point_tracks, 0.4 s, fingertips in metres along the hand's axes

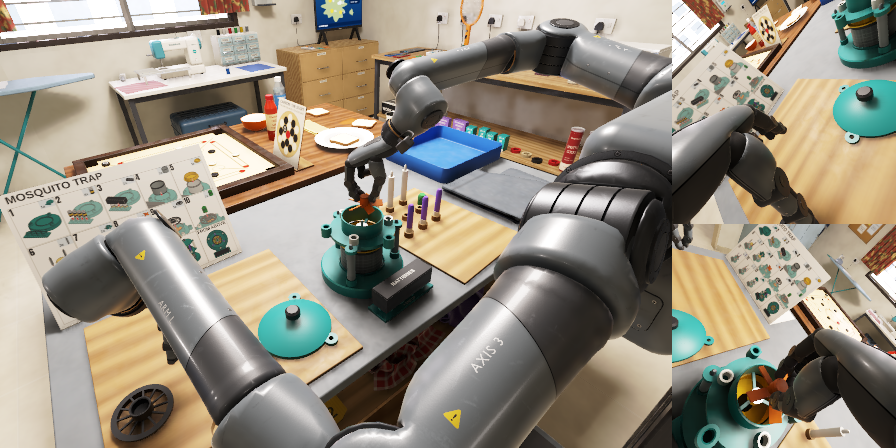R 62 -63 785, 5 83 56, -91 -20 37, 13, tips 17 30 123, 25 62 125, 6 58 125, -13 42 56. L -251 162 593, 4 83 56, 12 55 -82, 96, tips 17 14 121, 29 -103 125, 6 -108 124, -18 -108 121. Base. Camera 598, -4 -83 -55
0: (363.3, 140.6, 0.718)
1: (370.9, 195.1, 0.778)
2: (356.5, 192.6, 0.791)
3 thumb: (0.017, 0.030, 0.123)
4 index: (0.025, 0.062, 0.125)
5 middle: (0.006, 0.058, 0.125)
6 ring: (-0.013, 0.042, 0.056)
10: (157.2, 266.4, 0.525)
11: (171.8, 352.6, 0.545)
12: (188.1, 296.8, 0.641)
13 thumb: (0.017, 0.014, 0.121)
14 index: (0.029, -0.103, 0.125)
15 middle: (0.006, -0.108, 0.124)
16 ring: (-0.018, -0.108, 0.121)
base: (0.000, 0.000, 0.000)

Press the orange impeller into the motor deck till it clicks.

0: (361.6, 148.5, 0.727)
1: (365.7, 201.5, 0.790)
2: (357.0, 199.9, 0.797)
3 thumb: (0.018, 0.045, 0.119)
4 index: (0.024, 0.055, 0.122)
5 middle: (0.006, 0.050, 0.121)
10: (108.0, 319.8, 0.507)
11: (118.8, 408.2, 0.525)
12: (153.0, 341.8, 0.621)
13 thumb: (0.017, 0.014, 0.122)
14 index: (0.029, -0.106, 0.123)
16 ring: (-0.018, -0.107, 0.120)
base: (0.000, 0.000, -0.001)
